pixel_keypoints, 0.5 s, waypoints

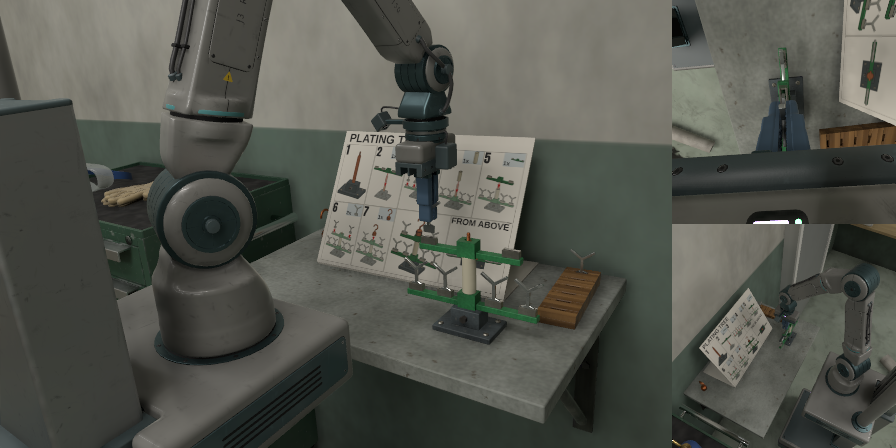R 148 -18 923, 8 95 31, 61 -29 74, 4. Base. Camera 477, -8 -95 -32

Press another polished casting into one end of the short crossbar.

R588393507588504508593499505 B500500500
